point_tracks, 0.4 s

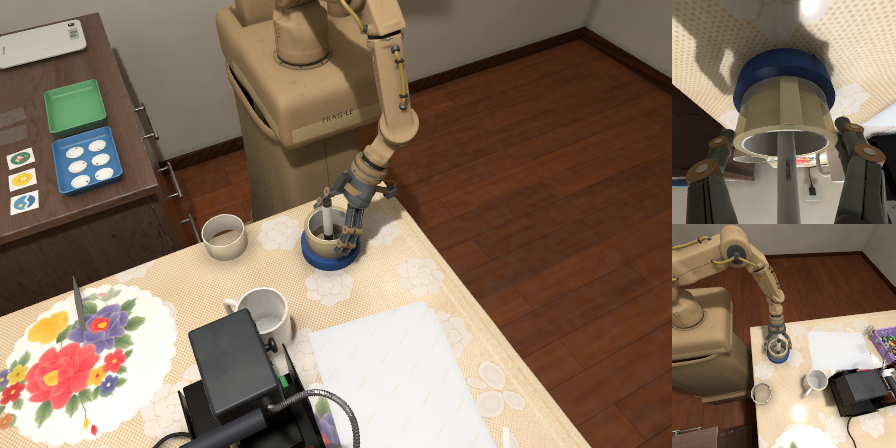R -10 4 873, -48 71 52, 40 70 -59, 99, tips 0 -57 123, 10 57 124, -10 56 124. Camera 738, -2 -63 -77
0: (362.7, 175.8, 0.810)
1: (317.4, 203.1, 0.908)
2: (342.7, 248.9, 0.837)
3: (0.000, -0.057, 0.123)
4: (0.010, 0.057, 0.124)
5: (-0.010, 0.056, 0.124)

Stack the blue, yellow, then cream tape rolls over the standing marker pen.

0: (359.8, 155.4, 0.774)
1: (312.5, 184.9, 0.874)
2: (339.5, 233.8, 0.799)
3: (0.000, -0.062, 0.122)
4: (0.010, 0.061, 0.124)
5: (-0.010, 0.061, 0.124)
